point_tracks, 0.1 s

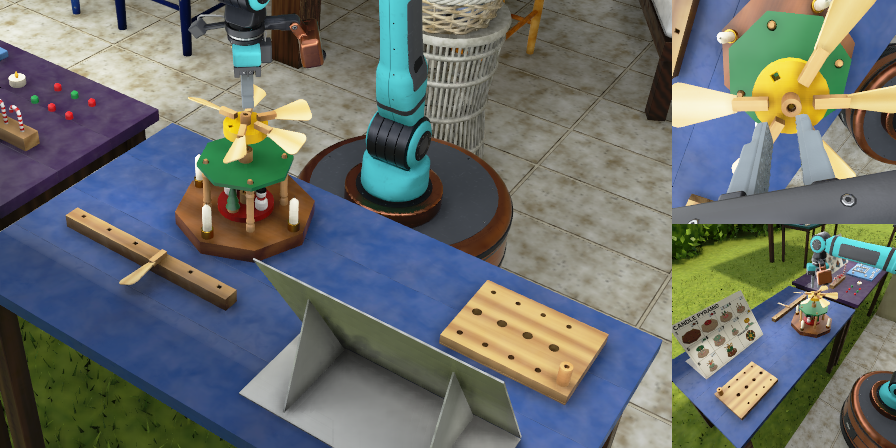R -162 -232 1800, -3 78 63, -11 -62 77, 22. Camera 1230, 5 -78 -62
0: (244.6, 37.1, 1.725)
1: (247.1, 102.2, 1.783)
2: (246.1, 90.1, 1.816)

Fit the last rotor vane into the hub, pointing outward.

0: (223.2, 50.4, 1.705)
1: (220.5, 116.6, 1.761)
2: (230.5, 102.7, 1.799)
